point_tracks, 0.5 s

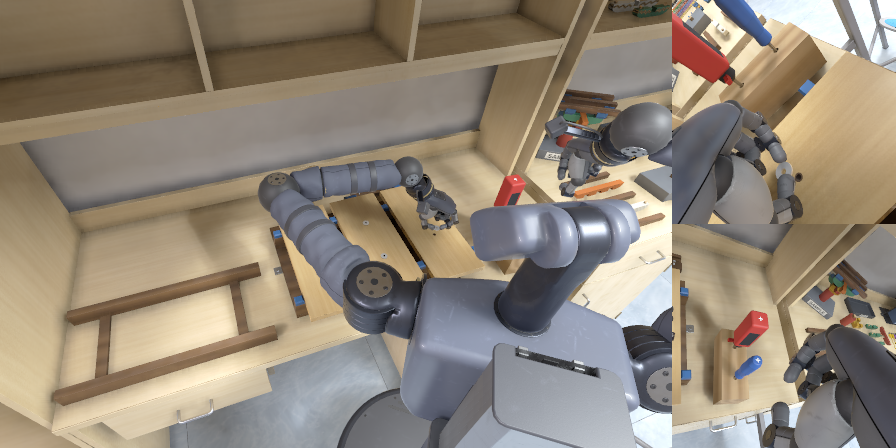R 443 -74 750, -1 69 73, 28 -69 66, 10, tips 18 29 106, 18 65 108, 6 43 74, -10 40 66, -22 39 59. L 277 15 1053, 0 69 72, -100 5 -5, 5, tips 17 -33 106, 19 -60 108, 6 -44 64, -10 -42 58, -22 -41 52. Base. Camera 1624, 1 -69 -72
0: (590.6, 132.7, 0.662)
1: (561.2, 190.1, 0.740)
2: (559.6, 180.4, 0.760)
3: (0.018, 0.029, 0.106)
4: (0.018, 0.065, 0.108)
5: (0.006, 0.043, 0.074)
6: (-0.010, 0.040, 0.066)
7: (-0.022, 0.039, 0.059)
10: (444.4, 196.0, 0.967)
11: (430.9, 228.5, 1.053)
12: (439.7, 228.1, 1.054)
13: (0.017, -0.033, 0.106)
14: (0.019, -0.060, 0.108)
15: (0.006, -0.044, 0.064)
16: (-0.010, -0.042, 0.058)
17: (-0.022, -0.041, 0.052)
base: (0.000, 0.000, 0.000)

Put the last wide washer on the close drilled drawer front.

0: (590.5, 132.6, 0.663)
1: (561.2, 190.0, 0.740)
2: (559.5, 180.4, 0.760)
3: (0.017, 0.029, 0.106)
7: (-0.021, 0.039, 0.059)
10: (442.8, 202.0, 0.980)
11: (430.4, 233.5, 1.066)
12: (437.4, 233.2, 1.067)
13: (0.018, -0.036, 0.105)
14: (0.019, -0.056, 0.106)
15: (0.006, -0.044, 0.065)
17: (-0.021, -0.041, 0.053)
